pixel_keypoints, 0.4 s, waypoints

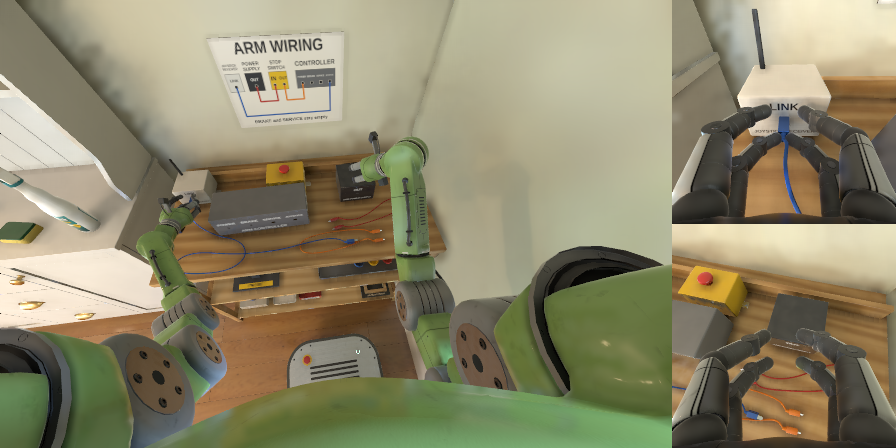R 87 -172 727, -26 -12 96, 92 -33 21, 27, tips 19 -21 146, 18 22 147, -18 22 147, -18 -21 147. L -563 -87 856, -14 -61 78, 99 -9 10, 28, tips 18 23 147, 18 -22 147, -18 -10 146, -18 10 146. Base. Camera 739, 0 -54 -84

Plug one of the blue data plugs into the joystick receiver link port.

R541412506520422506530417503t500500500i500500499m500500500r500500500 L340493498360464498344466496i500500500m500501500r500497499 B500500499
